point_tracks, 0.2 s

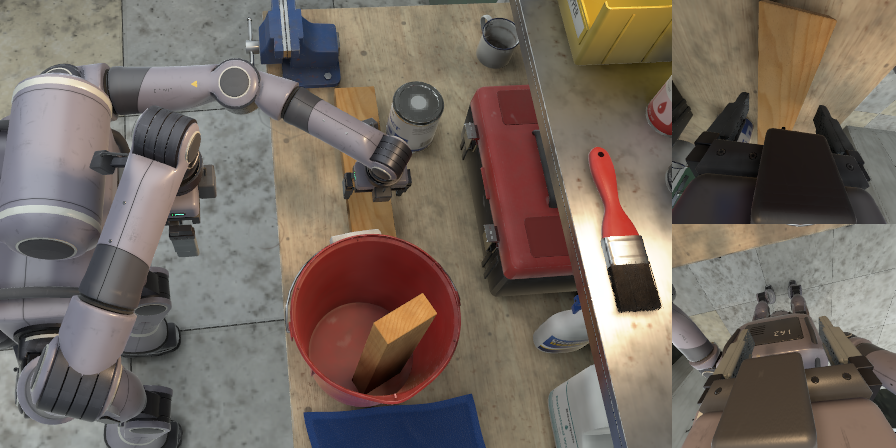R -205 -13 1050, -7 40 91, 10 91 -40, 94. L 73 -68 1515, -10 22 97, -99 6 -11, 94. Camera 1449, 7 -40 -91
0: (175.2, 173.5, 0.940)
1: (185.3, 177.0, 1.072)
2: (186.8, 252.4, 1.027)
10: (381.0, 171.3, 1.398)
11: (343.2, 190.1, 1.508)
12: (400.0, 186.9, 1.521)

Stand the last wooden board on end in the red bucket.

0: (175.2, 173.5, 0.940)
1: (185.3, 176.9, 1.073)
2: (186.8, 252.4, 1.027)
10: (379.9, 179.5, 1.418)
11: (342.6, 196.4, 1.528)
12: (398.6, 193.1, 1.541)
